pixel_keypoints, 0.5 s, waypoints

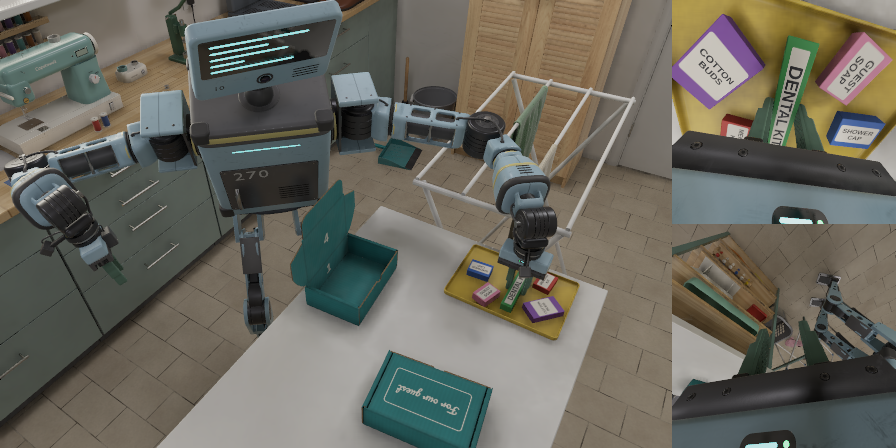R -496 112 1193, 27 70 66, -47 -50 72, 38. L 447 155 1292, 3 76 65, -83 -34 43, 27. Base. Camera 998, -4 -75 -66

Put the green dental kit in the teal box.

R253518500 L684513471665564472682573474 B500500500
